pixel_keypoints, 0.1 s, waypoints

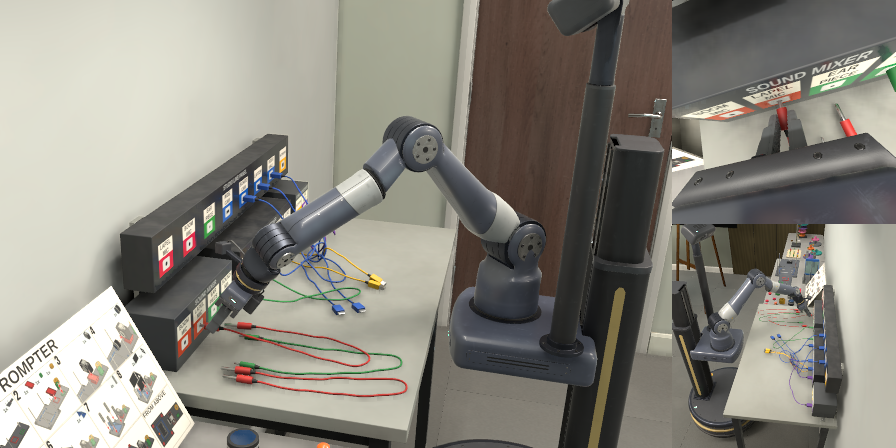R -243 201 1501, -58 71 40, 23 -33 92, 13. Base. Camera 758, 3 -94 -34

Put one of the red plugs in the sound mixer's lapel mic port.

R407586501374650505378644497 B500500500
